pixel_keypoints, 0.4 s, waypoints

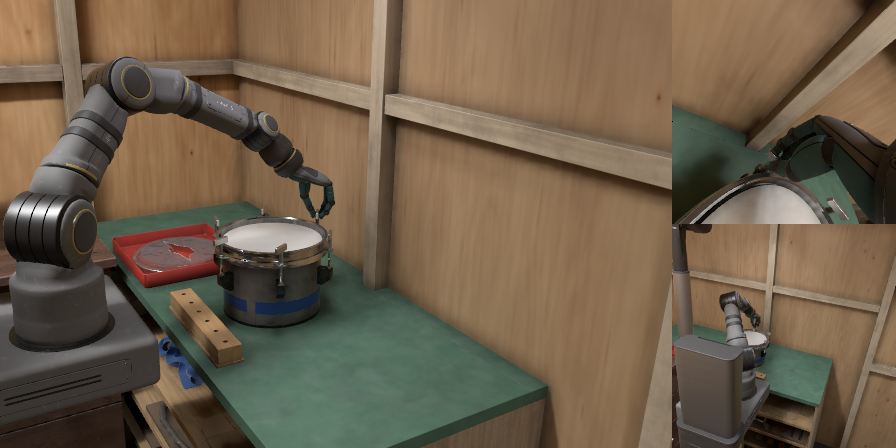R -39 -25 1440, 4 91 40, 99 -10 11, 3, tips 13 32 105, 20 48 105, 5 46 106. Base. Camera 618, 2 -95 -32

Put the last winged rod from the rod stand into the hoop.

R477400500471483500490480501t500490500i500509500m499511500
